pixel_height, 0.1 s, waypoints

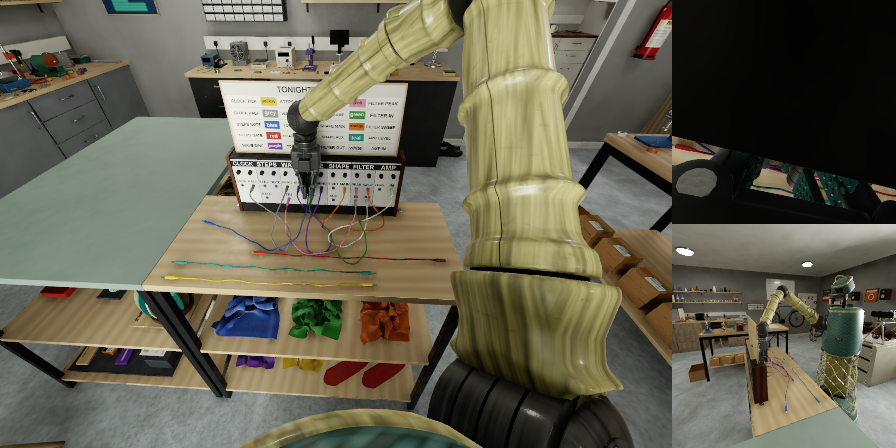R -87 499 750, 0 100 -1, 100 0 -5, 8. Base. Head -37 40. Camera 622, 0 65 76, 100 0 0

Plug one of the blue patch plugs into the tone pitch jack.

R308188122501498500492 B500500500
